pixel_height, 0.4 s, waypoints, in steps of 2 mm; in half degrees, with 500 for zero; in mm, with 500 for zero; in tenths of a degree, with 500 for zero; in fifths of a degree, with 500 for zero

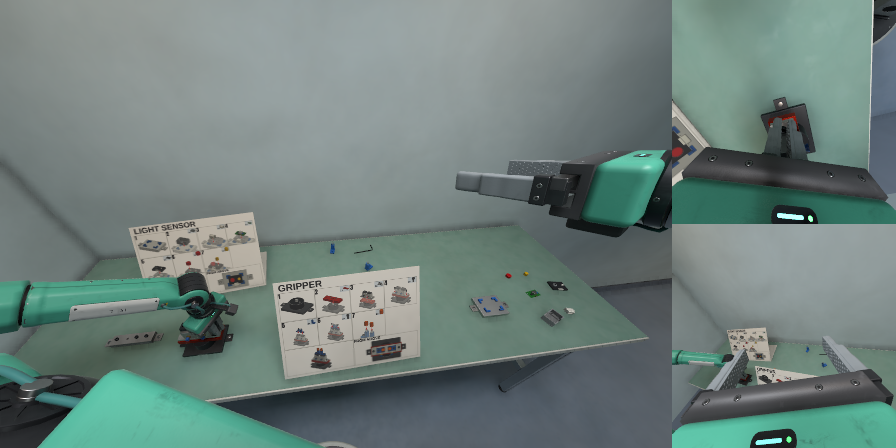R 201 131 256, -51 32 80, 86 11 51, 110. L -370 703 331, -1 100 0, -33 0 -94, 8. Base. Head 15 40. Camera 1638, 0 64 77, 100 0 0

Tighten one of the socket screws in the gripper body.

R495173753500500500500 L218327467501450500515 B500500500
